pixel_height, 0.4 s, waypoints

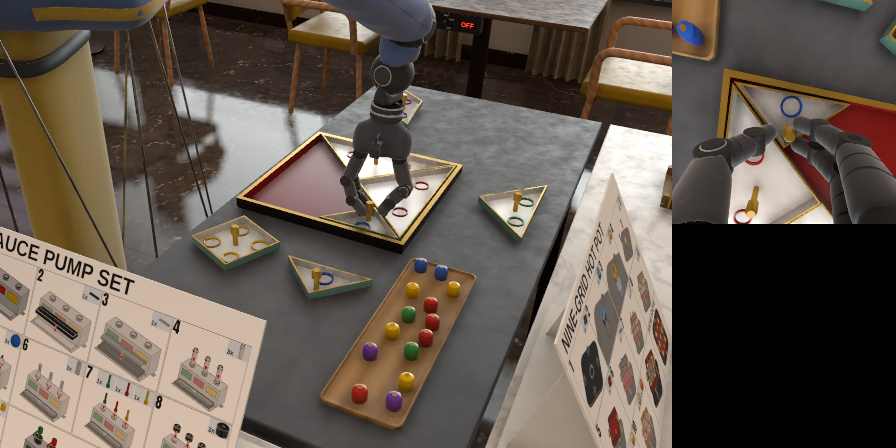R 89 686 1163, -8 100 -6, -95 -6 32, 19, tips 0 -21 176, 15 20 178, -15 21 178. Base. Camera 737, 1 53 85, 100 -2 0

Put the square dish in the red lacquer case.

R370192076500500500504t500498500i500502500m500502500 B500500500
